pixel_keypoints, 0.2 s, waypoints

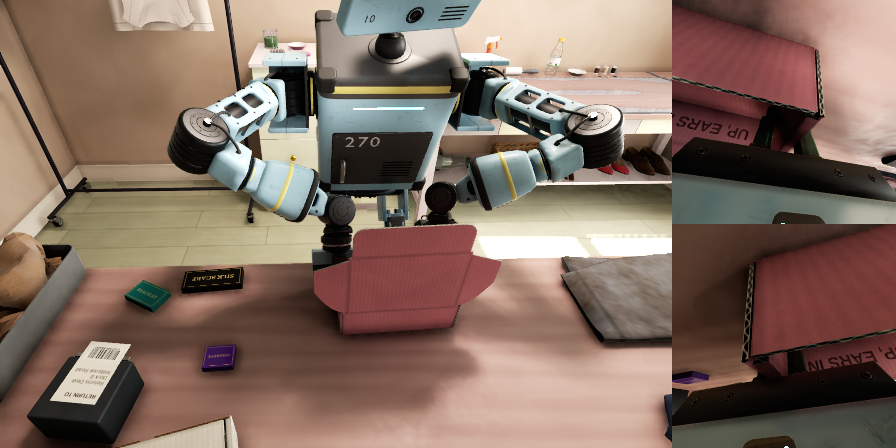R 7 176 860, 4 99 11, 100 -5 8, 10. L 239 145 880, 1 99 14, 99 -3 10, 23. Base. Camera 687, 1 -79 -61

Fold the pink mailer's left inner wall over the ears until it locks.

R499541506497620504507618503 L604516498611592498597593499
